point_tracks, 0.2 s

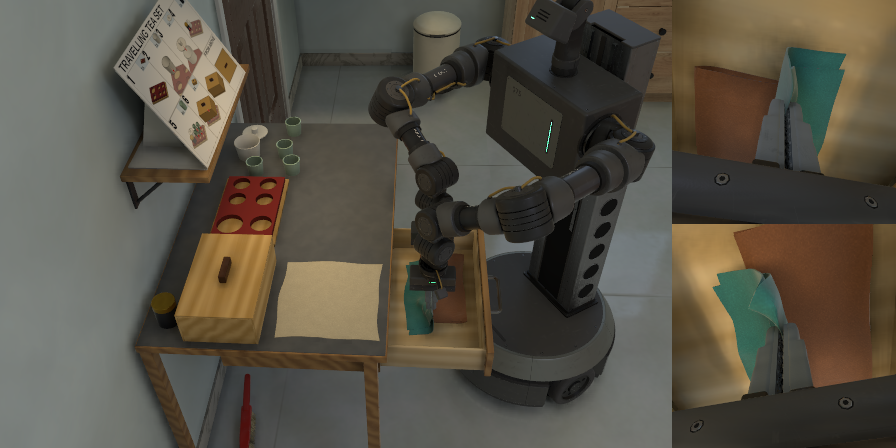R 258 94 1881, 6 73 68, 99 2 -11, 2. L 243 203 1766, 6 73 68, -99 -2 11, 2. Base. Camera 2083, -6 -73 -68
0: (431.7, 225.7, 1.800)
1: (425.9, 257.7, 1.883)
2: (434.2, 257.9, 1.880)
10: (431.8, 270.5, 1.684)
11: (425.7, 302.4, 1.767)
12: (434.6, 302.7, 1.765)
base: (0.000, 0.000, 0.000)

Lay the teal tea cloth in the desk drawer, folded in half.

0: (436.4, 229.1, 1.805)
1: (430.2, 260.8, 1.889)
2: (438.9, 261.1, 1.886)
10: (437.2, 274.1, 1.689)
11: (430.4, 305.7, 1.773)
12: (440.3, 306.1, 1.770)
